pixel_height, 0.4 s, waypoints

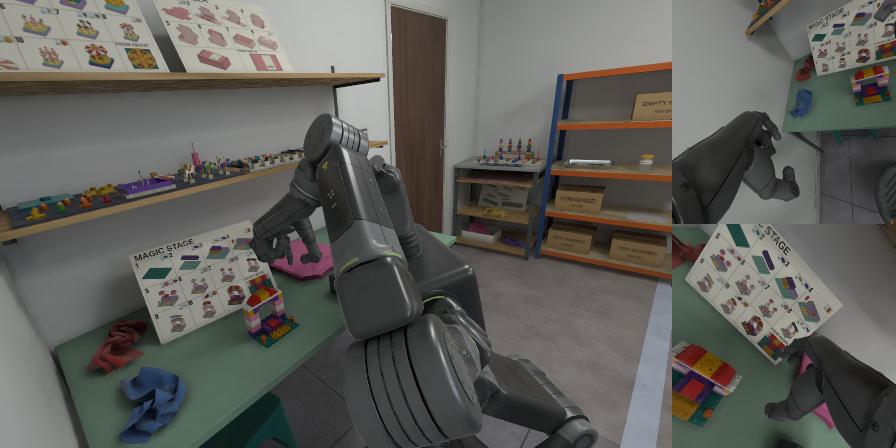R -225 449 960, 0 100 0, -77 0 64, 72, tips 15 3 124, 24 90 125, 7 90 125, -10 40 66, -21 39 60. L -104 245 491, 0 100 0, 98 0 -19, 28, tips 16 -17 106, 16 -77 107, 6 -44 74, -10 -40 66, -21 -39 60. Base. Camera 648, -3 34 94, 100 9 0

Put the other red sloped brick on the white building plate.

done
